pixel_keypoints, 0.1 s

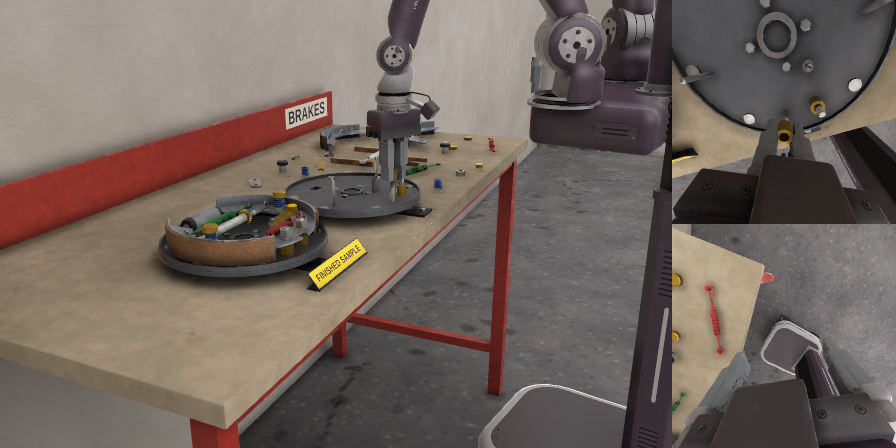R 586 -364 1830, 2 94 33, 100 -3 5, 94. L 111 -99 1316, 2 95 32, 84 -19 51, 19. Base. Camera 1269, -2 -95 -32

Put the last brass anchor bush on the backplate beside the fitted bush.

R719229500694298500736296500 L556331501560422497552425504 B500500500
